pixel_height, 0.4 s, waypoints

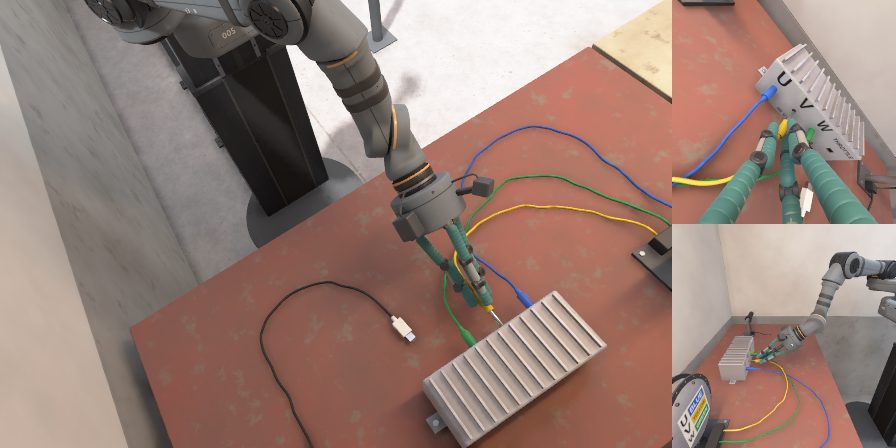R 107 735 249, 42 60 -68, 32 -80 -51, 16. Camera 789, -15 87 47, 99 16 0

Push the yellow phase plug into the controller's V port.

R487303054500500500484
